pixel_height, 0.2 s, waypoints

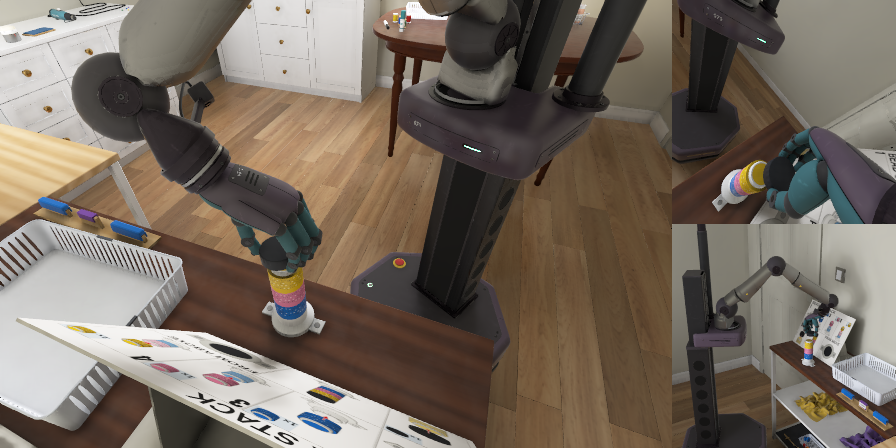R -80 337 325, 1 100 0, 100 -1 -5, 43, tips 16 17 124, 21 75 125, 4 75 125, -12 69 122, -27 71 109. Base. Camera 525, -1 67 74, 100 1 0

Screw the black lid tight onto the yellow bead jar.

R282252160501500500485t501517497i500489498m500494499r500500500l500500500 B500500500
